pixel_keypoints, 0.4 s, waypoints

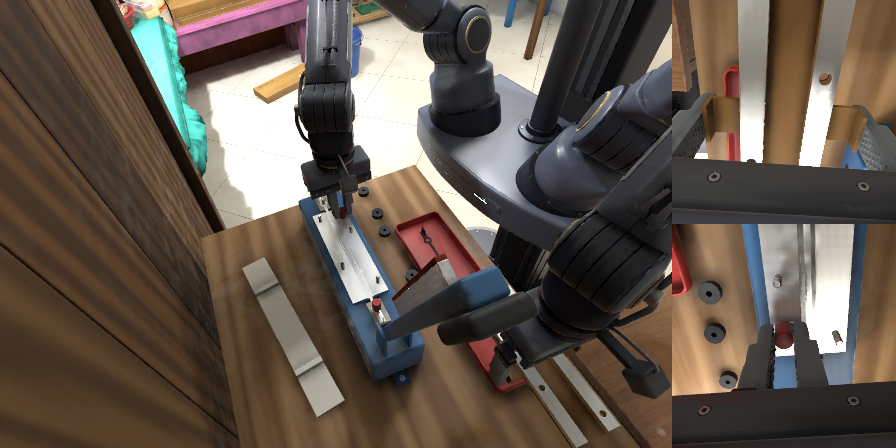R 11 -28 763, 10 64 76, -93 34 -16, 14. L 262 177 529, 10 64 76, -93 33 -15, 103. Base. Camera 666, -10 -64 -76

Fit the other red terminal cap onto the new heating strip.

R482377508495448506485454509 L726634499660722500732673498 B500500500
